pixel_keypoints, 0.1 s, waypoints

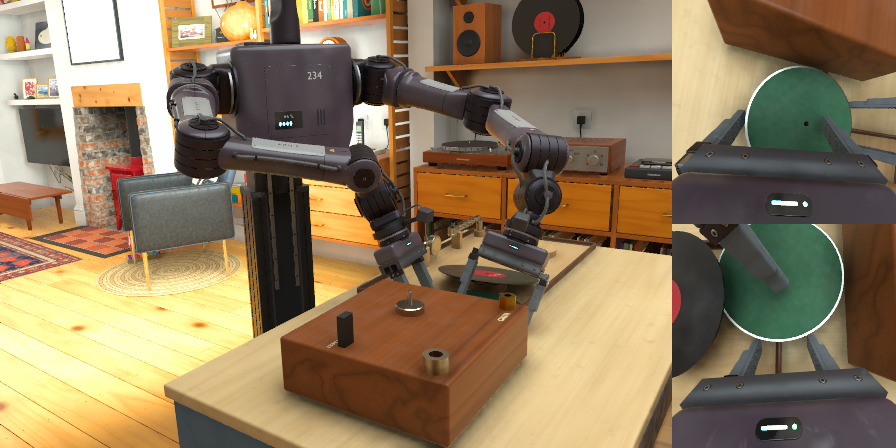R 163 142 1122, 42 91 -2, -54 23 -81, 66. L 278 143 1046, -38 93 -3, -82 -32 46, 110. Base. Camera 1202, -5 -97 -24

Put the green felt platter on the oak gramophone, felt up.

R561525497 L676526503619598503687640503 B500500500
